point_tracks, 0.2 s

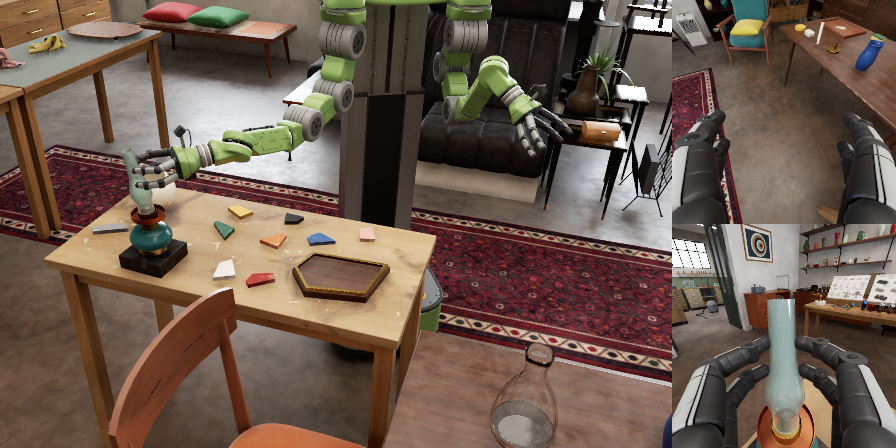R -480 -123 1506, -91 29 -30, -41 -47 78, 24, tips 18 -21 145, 18 19 145, -18 23 145, -18 -25 146. L 585 -223 1696, 57 80 -19, -70 36 -61, 126, tips 18 74 147, 18 -74 147, -18 -74 147, -18 74 147. Base. Camera 1713, 2 -86 -51
0: (185.3, 159.3, 1.542)
1: (138.2, 176.0, 1.489)
2: (135.3, 168.7, 1.523)
3: (0.018, -0.021, 0.145)
4: (0.018, 0.019, 0.145)
5: (-0.018, 0.023, 0.145)
6: (-0.018, -0.025, 0.146)
10: (521.9, 107.7, 1.718)
11: (536.0, 148.9, 1.651)
12: (562.4, 134.1, 1.740)
13: (0.018, 0.074, 0.147)
14: (0.018, -0.074, 0.147)
15: (-0.018, -0.074, 0.147)
16: (-0.018, 0.074, 0.147)
base: (0.000, 0.000, 0.000)

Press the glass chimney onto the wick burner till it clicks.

0: (190.2, 163.9, 1.553)
1: (142.1, 175.3, 1.499)
2: (140.1, 170.5, 1.522)
3: (0.019, -0.008, 0.140)
4: (0.018, -0.002, 0.136)
5: (-0.018, -0.003, 0.135)
6: (-0.018, 0.004, 0.134)
10: (522.0, 107.7, 1.718)
11: (536.0, 148.9, 1.651)
12: (562.4, 134.2, 1.741)
